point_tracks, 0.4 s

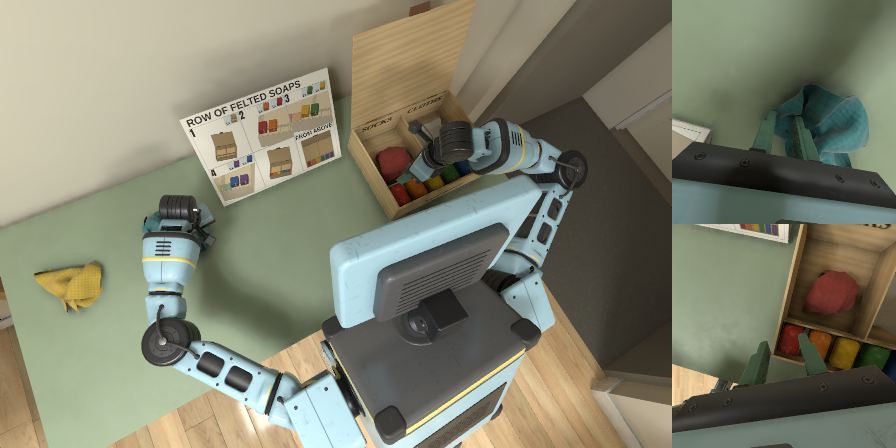R 195 -139 949, -33 20 92, 57 -73 37, 40. L -407 24 1037, -11 29 95, -82 52 -25, 24. Base. Camera 1868, 10 -30 -95
0: (431.4, 156.0, 0.838)
1: (400.1, 180.1, 0.937)
2: (411.0, 165.2, 0.960)
10: (188.3, 218.9, 0.923)
11: (193.4, 234.9, 1.031)
12: (206.6, 227.3, 1.042)
base: (0.000, 0.000, 0.000)

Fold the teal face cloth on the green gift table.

0: (431.2, 155.9, 0.838)
1: (399.9, 180.0, 0.937)
2: (410.8, 165.1, 0.960)
10: (186.4, 220.5, 0.923)
11: (192.5, 235.8, 1.032)
12: (203.9, 229.1, 1.042)
